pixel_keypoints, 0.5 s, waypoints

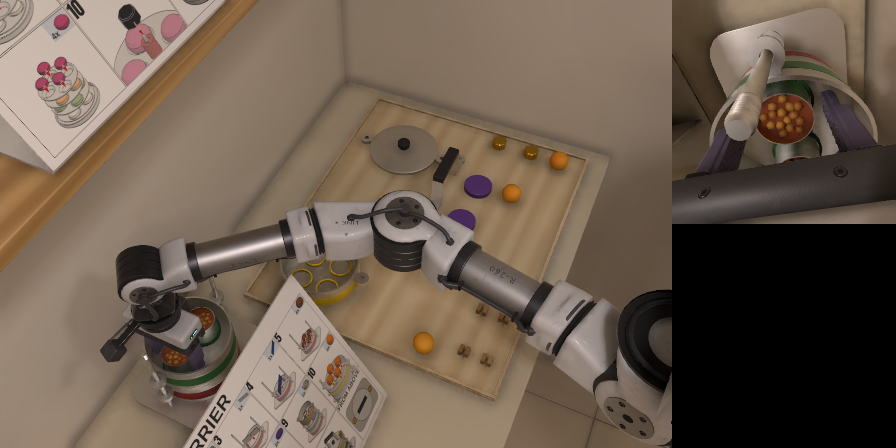R -253 209 1138, 4 63 78, -89 -32 31, 68. Base. Camera 1954, -5 -63 -78

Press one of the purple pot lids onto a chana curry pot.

R331573451374656454327625456
